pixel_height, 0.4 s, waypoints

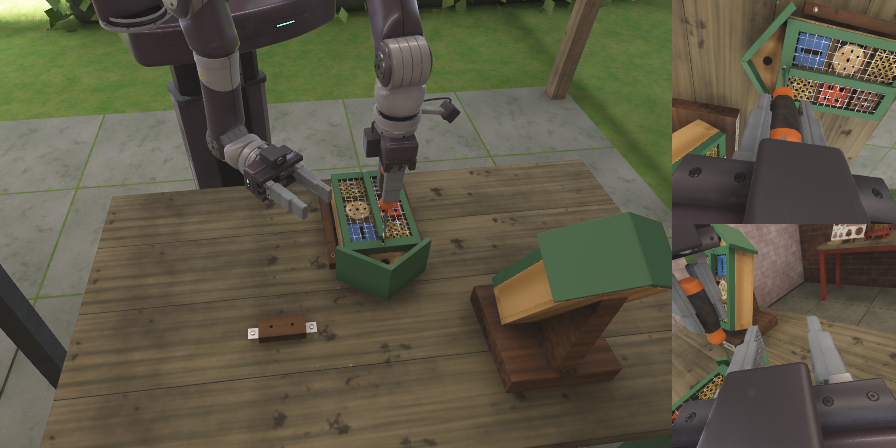R -36 544 586, 72 5 -69, -69 0 -72, 46. L 90 539 613, -1 100 0, -14 0 99, 27. Base. Camera 763, 0 71 70, 100 0 0

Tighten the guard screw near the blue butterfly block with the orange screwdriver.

R312200219 L388188222500537500490 B500500500
